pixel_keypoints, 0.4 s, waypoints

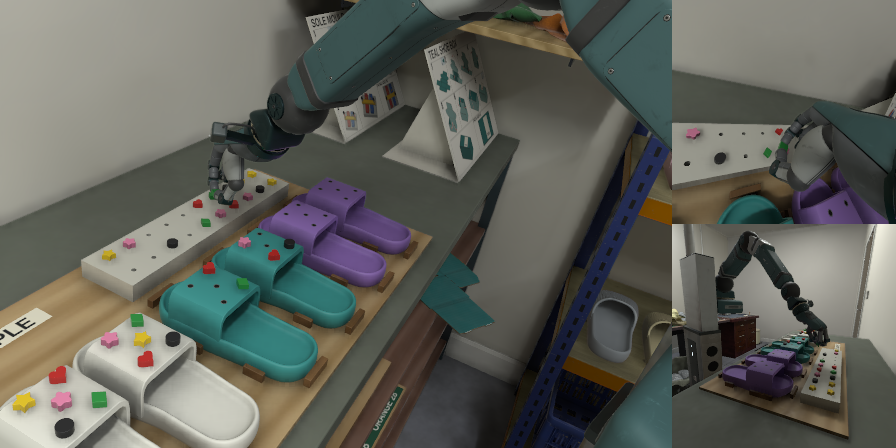R -182 -39 861, -38 83 40, -40 -54 74, 2, tips 18 34 106, 19 57 108, 7 44 64. Base. Camera 518, 16 -85 -50

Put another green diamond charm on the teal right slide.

R451381463424493467421484464t500501499i501496498m500500500 B500500500
